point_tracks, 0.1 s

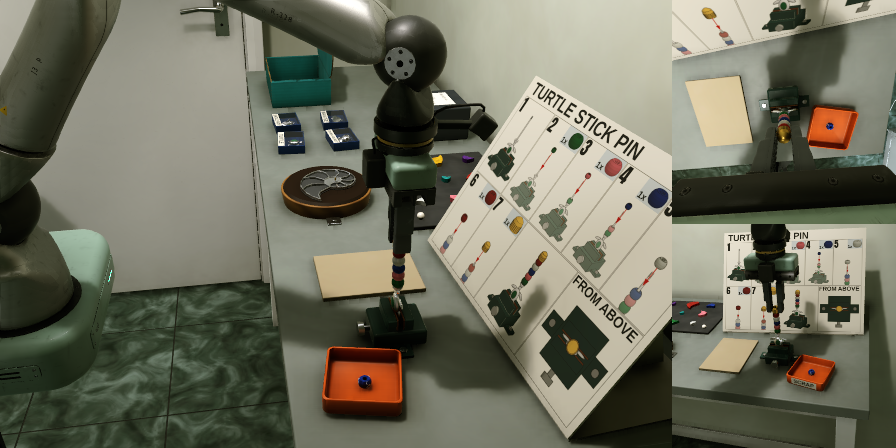R 77 17 787, 0 86 51, 14 50 -85, 16. Camera 1436, 0 -86 -50
0: (403.4, 145.1, 0.726)
1: (395.3, 229.3, 0.802)
2: (402.0, 244.7, 0.771)

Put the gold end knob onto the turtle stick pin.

0: (404.3, 145.9, 0.726)
1: (394.4, 227.0, 0.809)
2: (404.7, 248.7, 0.765)
